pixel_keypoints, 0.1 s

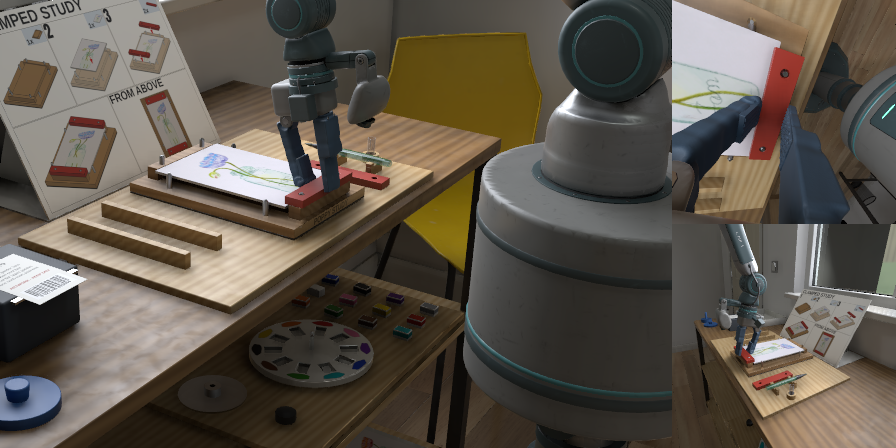R -12 -61 1604, 15 95 28, 85 3 -52, 28. Base. Camera 1410, 5 -92 -40

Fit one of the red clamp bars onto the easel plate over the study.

R478313500474435502508435498 B500500500
